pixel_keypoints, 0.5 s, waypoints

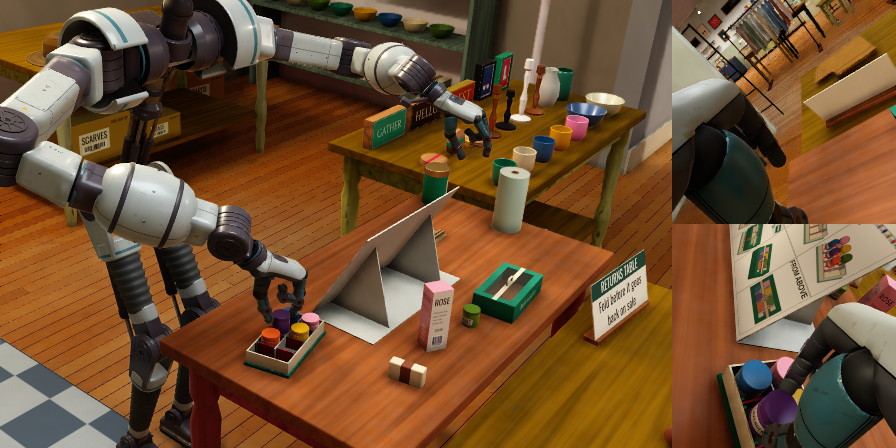R -115 187 1783, -3 89 46, 91 -16 38, 19, tips 22 31 153, 23 84 154, 9 56 79. L 358 -188 2204, 28 88 39, -86 5 51, 29, tips 21 -24 153, 22 -92 155, 9 -54 93. Base. Camera 1039, 6 -89 -44

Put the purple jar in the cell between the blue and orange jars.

R444568505440643506449639503t501513497i502488497m500500500 L625328500625393501645390499t500500500i500500500m500500500 B500500500
